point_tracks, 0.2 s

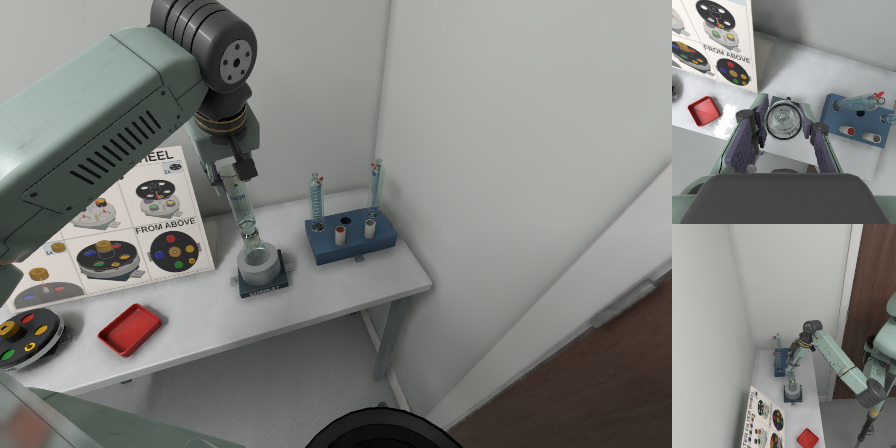R -185 -83 474, -26 37 89, 83 -38 40, 38. Camera 545, 0 -73 -68
0: (222.6, 129.8, 0.367)
1: (214.1, 181.3, 0.463)
2: (246.6, 170.9, 0.486)

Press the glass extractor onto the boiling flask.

0: (224.7, 136.1, 0.375)
1: (218.9, 184.8, 0.472)
2: (245.3, 176.2, 0.491)
